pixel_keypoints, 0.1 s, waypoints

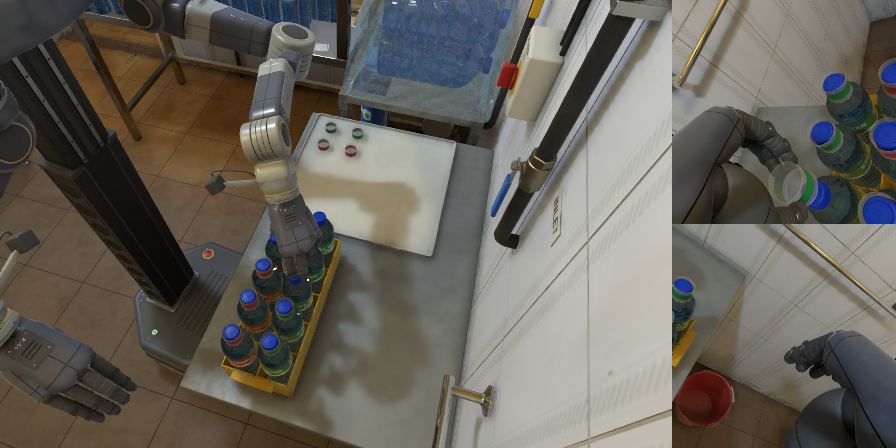R -342 209 631, 1 56 83, 92 33 -23, 96, tips 15 -12 123, 21 106 124, 4 106 125, -13 107 122, -28 104 102. L -83 70 838, 1 56 83, -38 -76 52, 29, tips 15 -25 124, 24 -70 125, 6 -69 125, -10 -43 56, -22 -41 51. Base. Camera 995, -1 -56 -83

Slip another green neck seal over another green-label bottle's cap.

R212676500226694500291744500 L449501497452545493459565504t501495499i499505499m500501500r500500501l501501501 B500500500
